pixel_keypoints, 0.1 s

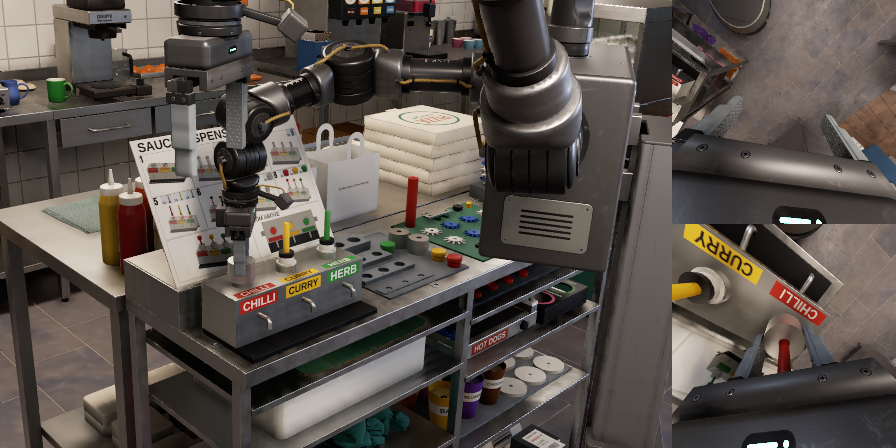R -179 74 1524, -3 94 34, 0 34 -94, 51. L -131 -78 849, -3 94 34, -30 32 -90, 110. Base. Camera 746, 3 -94 -34

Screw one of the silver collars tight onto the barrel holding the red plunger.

R405469500407545504403570497 L374216500 B500500500
